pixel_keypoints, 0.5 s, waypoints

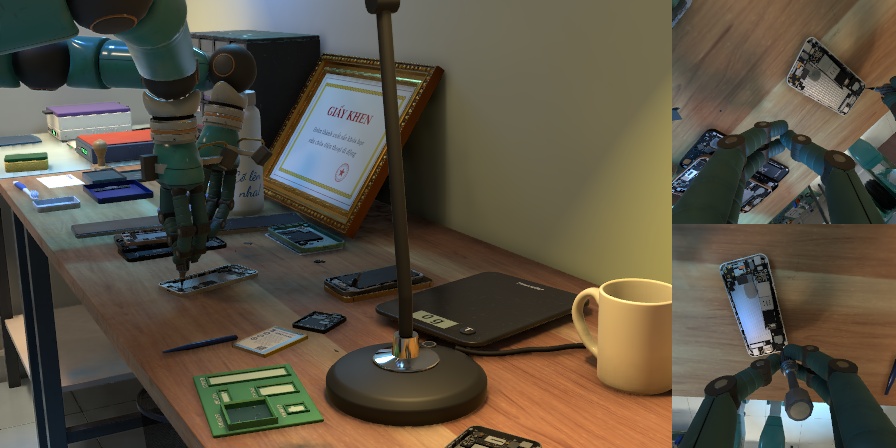R -201 36 1217, 3 97 25, 54 20 -82, 3, tips 0 -10 144, 12 8 146, -12 12 145. L -194 3 1367, -18 98 1, -34 -5 -94, 0, tips 0 4 145, 12 -4 146, -12 -5 146. Base. Camera 391, -2 -97 -25

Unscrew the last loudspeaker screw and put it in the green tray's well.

R340407502339540497351542507t500519490i500490496m500479491 L383382500t500498499i500502499m500501500 B500500500
